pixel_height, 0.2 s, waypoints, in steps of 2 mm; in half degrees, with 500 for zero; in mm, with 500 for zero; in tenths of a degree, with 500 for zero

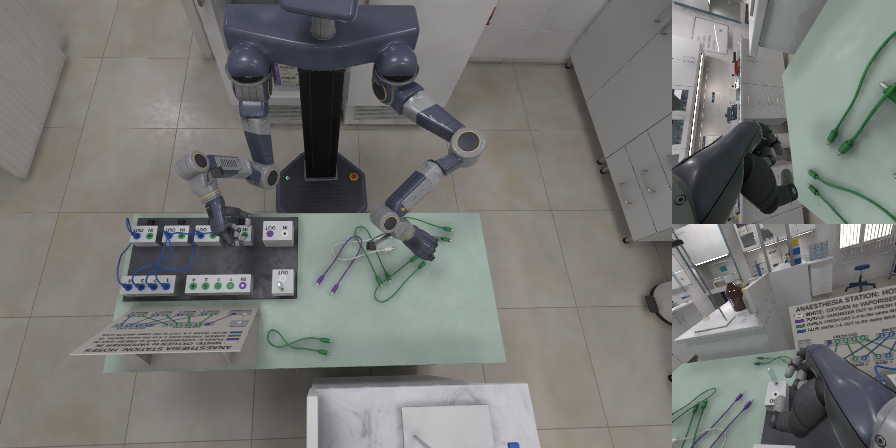R -212 963 338, 75 64 -16, -21 0 -98, 16, tips 17 25 107, 17 69 108, 6 44 74, -10 40 66, -21 39 59. L 339 1086 350, 51 77 38, -59 0 81, 11, tips 17 -28 107, 18 -66 108, 6 -43 74, -10 -40 66, -21 -39 60. Base. Camera 1963, 4 93 36, 100 -4 0

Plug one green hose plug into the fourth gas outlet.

R248232500500500500499t500500500m500500500r500500499l500500500 L418249413499502500501t500500500i500500500m500500501r500500500l500500500 B500500500
